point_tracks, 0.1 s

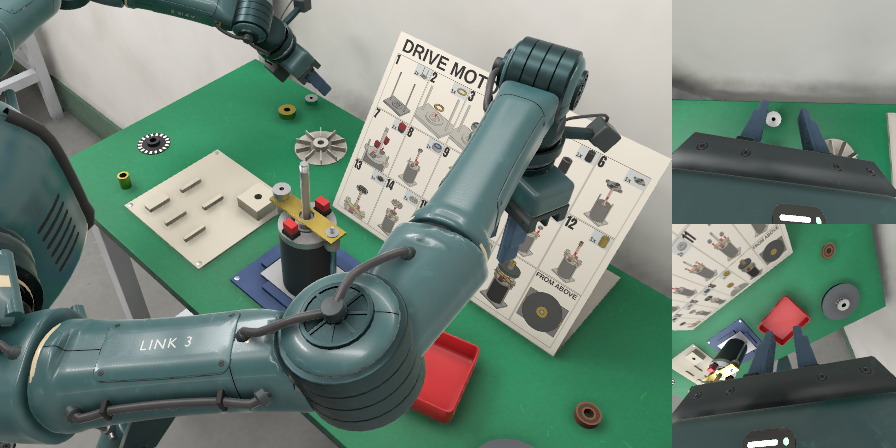R 178 18 729, -1 69 72, 45 65 -62, 26. L -38 -271 1266, 48 33 81, 58 58 -57, 42. Base. Camera 1587, 0 -69 -73
0: (519.6, 155.4, 0.643)
1: (484.6, 225.5, 0.743)
2: (509.7, 253.1, 0.715)
10: (280.9, 47.0, 1.169)
11: (324.5, 88.6, 1.249)
12: (306.4, 73.7, 1.284)
base: (0.000, 0.000, 0.000)

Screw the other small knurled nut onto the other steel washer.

0: (519.4, 155.4, 0.643)
1: (484.5, 225.5, 0.744)
2: (509.5, 253.1, 0.715)
10: (274.7, 52.3, 1.182)
11: (318.8, 93.5, 1.261)
12: (301.4, 78.8, 1.297)
